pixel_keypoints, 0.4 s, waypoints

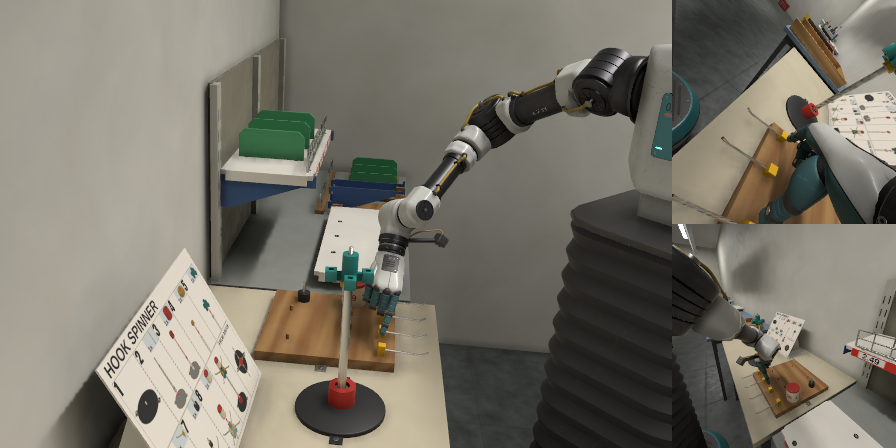R 105 201 1506, -18 91 36, -11 34 -93, 71, tips 15 -12 123, 15 106 124, 6 43 76, -10 40 66, -21 40 59. Base. Camera 764, 6 -93 -35

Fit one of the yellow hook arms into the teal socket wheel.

R559565501547628496546652506t500516502i500491502m500500498r500500499l500500500 B500500500
